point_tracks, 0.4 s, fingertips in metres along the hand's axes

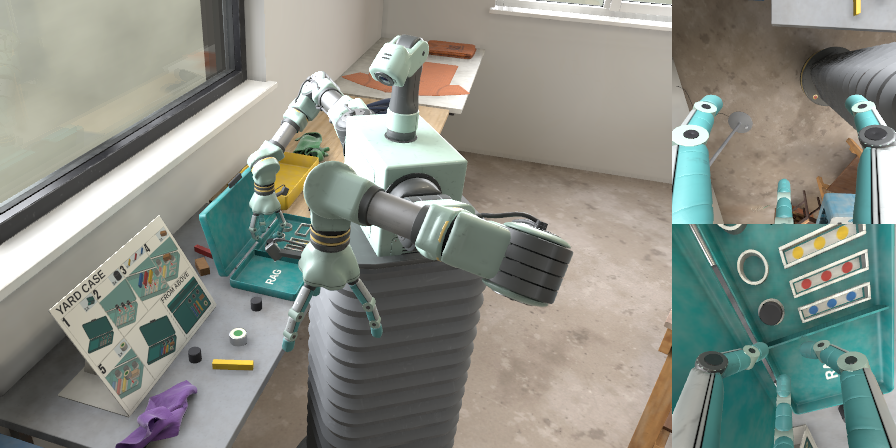R -217 30 1851, -3 85 52, 37 49 -79, 42, tips 0 -29 147, 25 14 147, -25 14 147. L -15 155 966, -4 86 52, -26 -51 82, 142, tips 0 82 147, 71 -41 147, -71 -41 147. Base. Camera 1079, 4 -86 -52
0: (263.8, 198.9, 1.789)
1: (262.1, 227.7, 1.875)
2: (267.7, 237.8, 1.827)
3 thumb: (0.000, -0.029, 0.147)
4 index: (0.025, 0.014, 0.147)
5 middle: (-0.025, 0.014, 0.147)
10: (328.3, 257.3, 0.904)
11: (314.4, 288.6, 1.033)
12: (339.2, 352.9, 0.900)
13 thumb: (0.000, 0.082, 0.147)
14 index: (0.071, -0.041, 0.147)
15 middle: (-0.071, -0.041, 0.147)
base: (0.000, 0.000, 0.000)

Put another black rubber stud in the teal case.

0: (247.2, 218.2, 1.680)
1: (246.1, 248.0, 1.766)
2: (252.0, 259.1, 1.718)
10: (327.3, 257.7, 0.904)
11: (313.5, 289.0, 1.033)
12: (338.2, 353.3, 0.899)
